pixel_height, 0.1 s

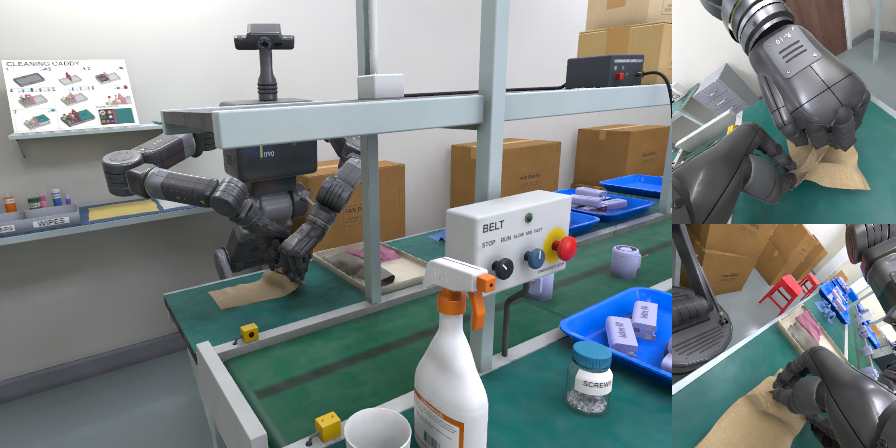R -175 411 1110, 7 99 -8, 74 0 67, 0, tips 18 42 125, 24 53 126, 7 51 127, -10 43 57, -22 42 52. L -119 421 1043, -6 99 8, 81 0 59, 0, tips 16 -31 124, 23 -45 124, 7 -45 124, -10 -43 56, -22 -42 51. Base. Camera 461, -1 27 96, 100 5 0

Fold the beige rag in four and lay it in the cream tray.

R276267043500500500501t498509497i498494498m499492496r500500500l500500500 L296281029500500500500t501483495i498506498m498506496r500500500l500500500 B500500500
